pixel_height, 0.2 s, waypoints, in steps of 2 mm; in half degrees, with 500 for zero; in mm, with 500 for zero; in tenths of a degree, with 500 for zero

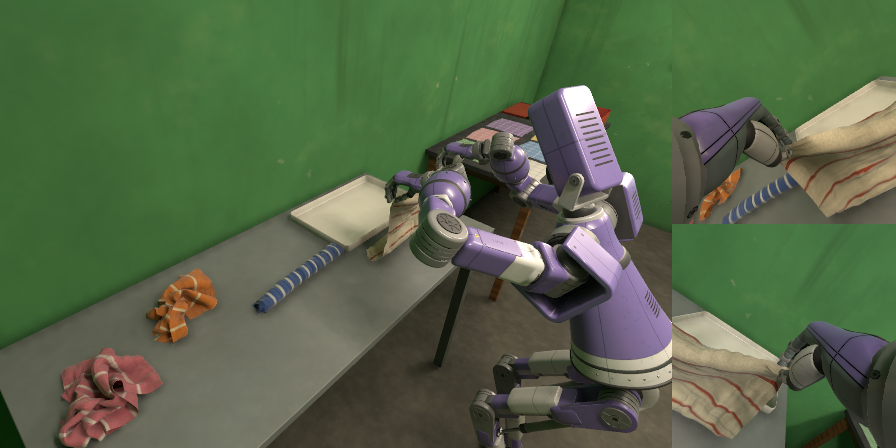R 406 610 1286, -30 91 27, -69 -40 60, 0, tips 15 44 122, 21 57 124, 5 55 124, -13 53 122. L 212 610 1063, -30 92 27, 69 40 -60, 0, tips 16 -42 123, 21 -57 125, 4 -56 125, -12 -51 122. Base. Camera 1702, 3 56 83, 100 -5 0

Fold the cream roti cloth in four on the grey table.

R444174538495500495500t501509497i499492497m500498499r500501500 L398204538495500495500t501488496i500509497m500503498r500500500 B500500500
